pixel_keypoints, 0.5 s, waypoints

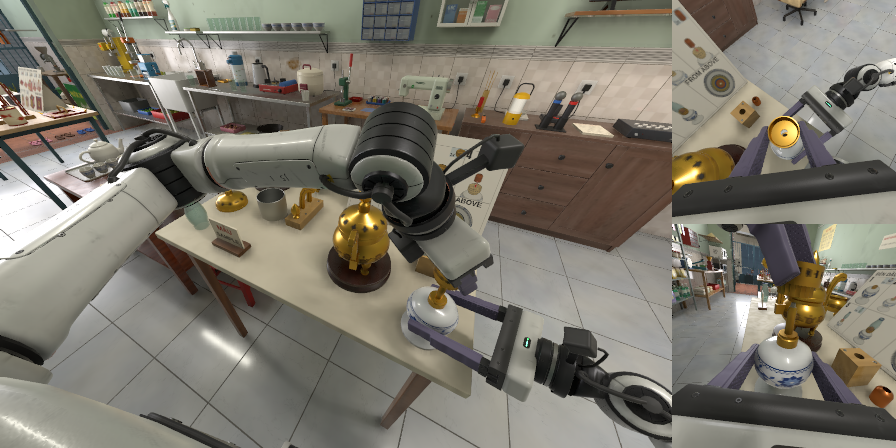R 181 167 446, -72 -20 66, 66 -49 57, 91. L 186 74 357, 54 50 67, 32 61 -72, 53. Base. Camera 490, 0 -76 -65

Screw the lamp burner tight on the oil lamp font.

R661672499577651505599598494 L593524529626597534600553510 B500500500
